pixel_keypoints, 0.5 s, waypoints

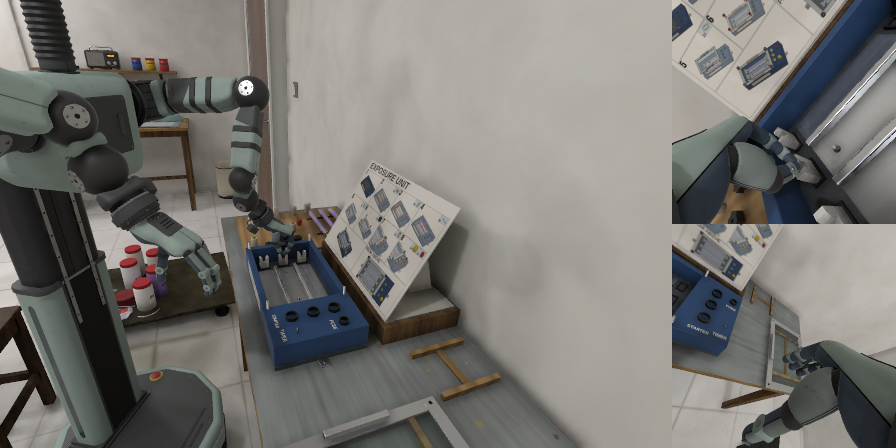R -236 89 550, -3 91 42, 99 10 -13, 81, tips 13 -8 104, 18 87 105, 3 87 105, -11 87 102. L -158 85 1045, -3 91 42, -93 13 -33, 0, tips 13 -34 103, 15 -41 102, 5 -37 57, -8 -34 51. Base. Camera 1376, 4 -91 -42

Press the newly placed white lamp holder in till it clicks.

R341478500t500500500i500500500m500501500r500500500 L445491505443546504450545504t501492497i501503499m500500496r500499497 B500500500
